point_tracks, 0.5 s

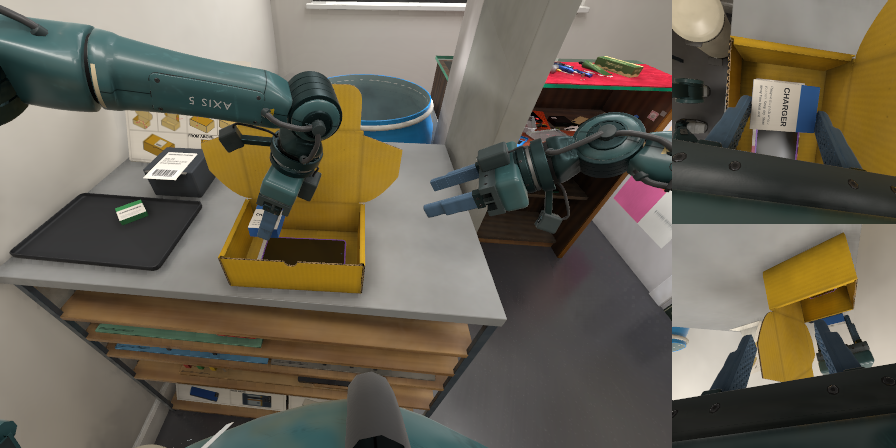R 162 -45 478, -76 22 61, -36 63 -69, 64. L -106 -14 497, -37 59 72, 18 -71 68, 68. Base. Head 6 43. Camera 1299, 0 -73 -68
0: (520.3, 170.3, 0.405)
1: (438.6, 181.2, 0.507)
2: (431.8, 210.5, 0.449)
10: (291.2, 161.8, 0.411)
11: (280.1, 197.3, 0.527)
12: (263.0, 233.6, 0.467)
base: (0.000, 0.000, 0.000)
head: (0.100, 0.749)

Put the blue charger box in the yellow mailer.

0: (520.1, 170.3, 0.405)
1: (438.4, 181.2, 0.507)
2: (431.6, 210.6, 0.449)
10: (303.8, 200.1, 0.464)
11: (290.9, 226.3, 0.577)
12: (278.3, 258.3, 0.524)
head: (0.101, 0.750)
